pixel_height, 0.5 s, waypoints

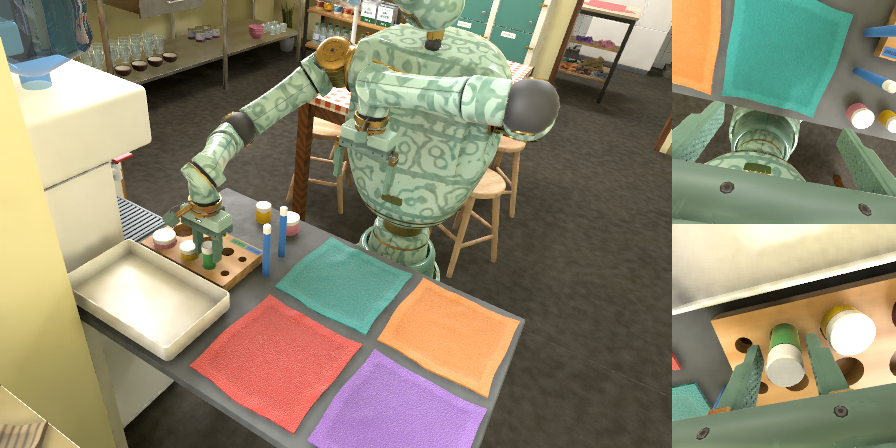R -217 747 884, 1 100 0, -86 1 51, 42. L 115 539 929, 0 100 0, -87 0 49, 110. Base. Camera 816, 6 58 81, 99 -11 0

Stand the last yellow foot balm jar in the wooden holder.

R209238104500500500505 L361178277 B500500500
